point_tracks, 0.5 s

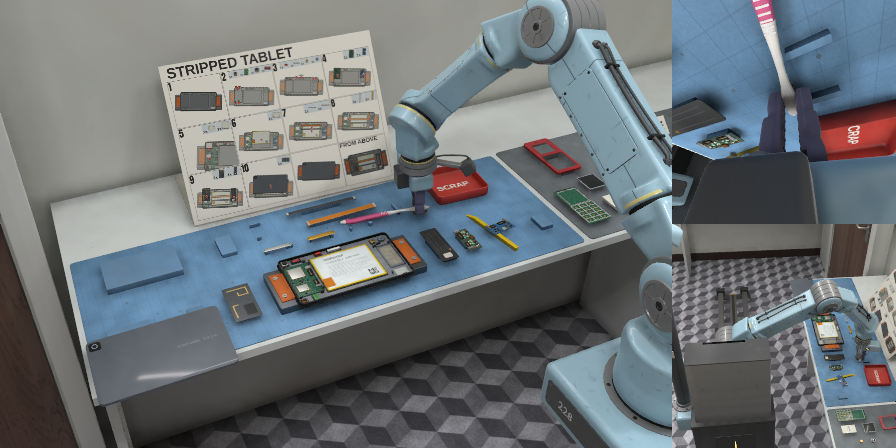R 157 -33 1464, 8 79 61, -19 -59 79, 10. Base. Camera 877, -2 -80 -60
0: (416.8, 152.2, 1.391)
1: (420.2, 210.2, 1.452)
2: (415.8, 201.1, 1.476)
base: (0.000, 0.000, 0.000)

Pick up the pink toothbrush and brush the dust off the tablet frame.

0: (412.9, 137.2, 1.355)
1: (415.0, 196.2, 1.419)
2: (413.9, 190.0, 1.435)
